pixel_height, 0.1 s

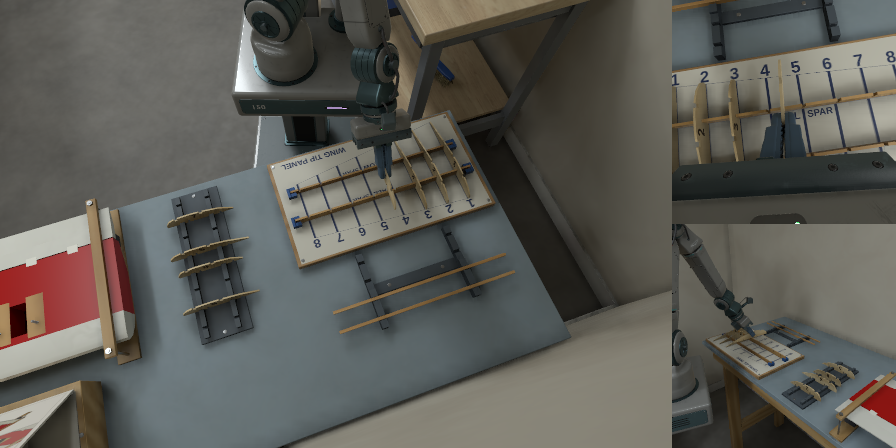R 94 773 429, 14 84 -53, -97 0 -25, 2. Base. Camera 853, -1 93 37, 100 1 0

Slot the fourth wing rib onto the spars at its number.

R391172066500492500498 B500500500
